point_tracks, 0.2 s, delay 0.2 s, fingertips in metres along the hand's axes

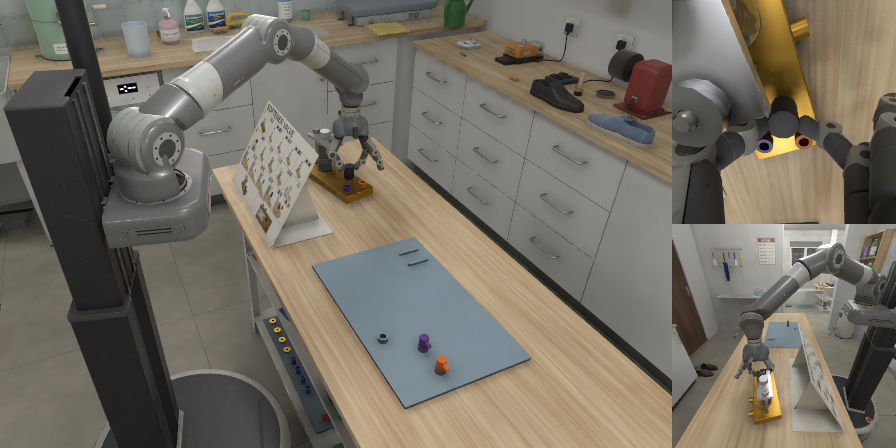R 44 -193 1781, -1 83 56, 97 -14 21, 27, tips 0 -27 175, 30 102 174, 0 23 177, -30 96 176. Base. Camera 936, 0 -82 -57
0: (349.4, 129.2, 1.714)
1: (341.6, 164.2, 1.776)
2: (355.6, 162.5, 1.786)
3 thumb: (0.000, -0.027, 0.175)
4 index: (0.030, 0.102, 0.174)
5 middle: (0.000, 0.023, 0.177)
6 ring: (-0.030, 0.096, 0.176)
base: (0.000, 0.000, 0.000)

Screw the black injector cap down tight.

0: (349.4, 128.8, 1.714)
1: (341.4, 164.1, 1.776)
2: (356.1, 161.8, 1.789)
3 thumb: (0.000, -0.030, 0.175)
4 index: (0.030, 0.103, 0.174)
5 middle: (0.000, 0.026, 0.177)
6 ring: (-0.030, 0.098, 0.175)
